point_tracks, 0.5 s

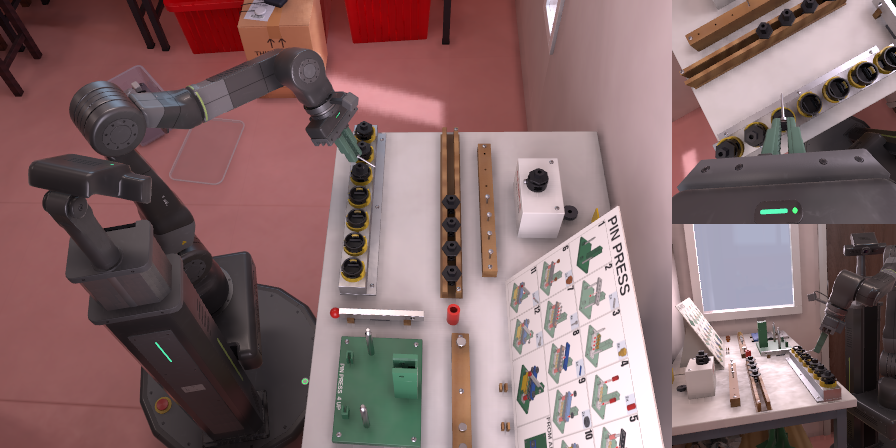R 37 -149 1363, 47 66 58, -50 75 -44, 9. Base. Camera 1155, -11 -56 -82
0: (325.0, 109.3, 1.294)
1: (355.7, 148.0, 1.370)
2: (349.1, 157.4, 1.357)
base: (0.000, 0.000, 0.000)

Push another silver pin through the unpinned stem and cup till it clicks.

0: (272.1, 132.4, 1.334)
1: (317.9, 156.1, 1.398)
2: (316.7, 163.4, 1.387)
